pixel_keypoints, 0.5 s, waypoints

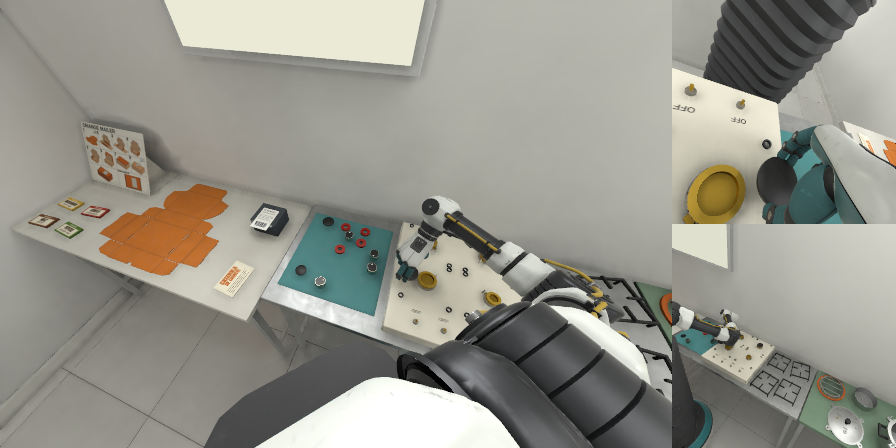R 238 152 728, 0 65 76, -74 52 -44, 53, tips 15 13 124, 24 80 125, 7 80 125, -11 42 56, -22 41 51. Base. Head -26 49. Camera 760, 0 -66 -75

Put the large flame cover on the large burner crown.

R605547491594566492589587492t501522496i499489499m500488497r500500500l500500500 B500500500
